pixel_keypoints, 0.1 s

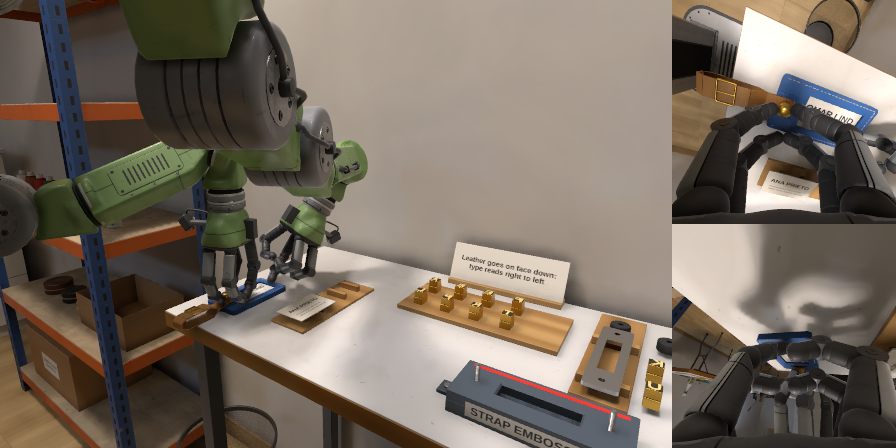R -119 100 826, -53 85 0, 58 36 -73, 0, tips 0 0 147, 18 11 109, -18 11 108, -18 -11 109. L -173 119 738, 1 96 26, 31 -26 92, 13, tips 18 15 146, 18 -14 147, -18 -8 144, -18 6 144. Base. Camera 336, -1 -96 -27

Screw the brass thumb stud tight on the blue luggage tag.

R470505501436581500440588500t507496504i500500500m500500500r500500501 L390504492400603481390608504t500494498i500510497m500502499r500499500 B500500500
